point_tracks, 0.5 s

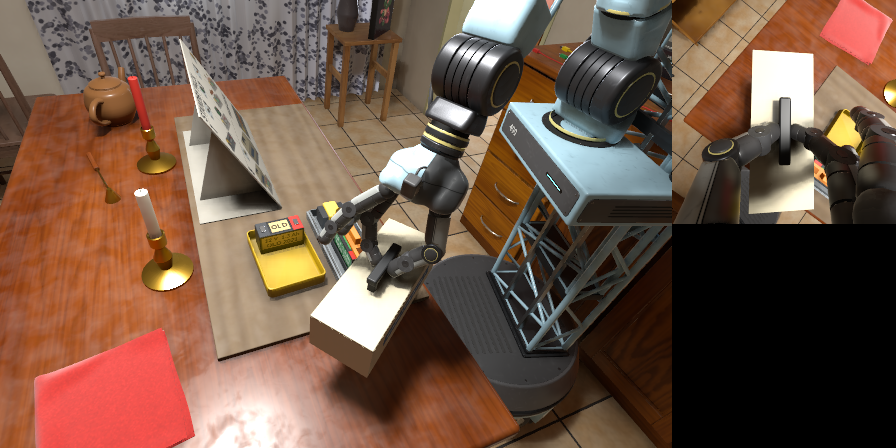R 78 53 595, -35 86 38, -82 -47 32, 8, tips 0 -16 174, 30 95 176, 0 16 177, -30 95 176. Camera 648, 7 -73 -68
0: (420.9, 186.9, 0.549)
1: (395.1, 262.8, 0.590)
2: (378.8, 253.3, 0.599)
3: (0.000, -0.016, 0.174)
4: (0.030, 0.095, 0.176)
5: (0.000, 0.016, 0.177)
6: (-0.030, 0.095, 0.176)

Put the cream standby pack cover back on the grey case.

0: (407.0, 161.7, 0.577)
1: (386.0, 236.4, 0.617)
2: (374.3, 231.5, 0.621)
3: (0.000, 0.015, 0.157)
5: (0.000, -0.034, 0.143)
